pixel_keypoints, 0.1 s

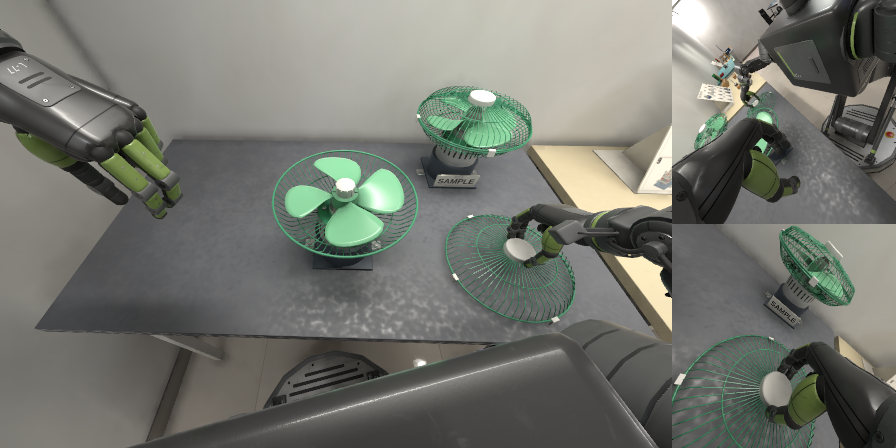R 371 43 482, 0 59 80, 2 -80 59, 46, tips 15 11 125, 23 73 125, 6 71 126, -10 40 60, -21 40 54. L -228 -29 280, 0 60 80, -98 -17 13, 43, tips 15 -18 125, 24 -76 125, 6 -75 125, -10 -40 66, -21 -39 60. Base. Camera 478, 0 -60 -80

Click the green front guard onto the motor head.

R739460463696540479684507462t502531494i499488498m500483494r500501498l500500498 L202301501279454502329468499t500500500i500500500m500500500r500500500l500500500 B500500500
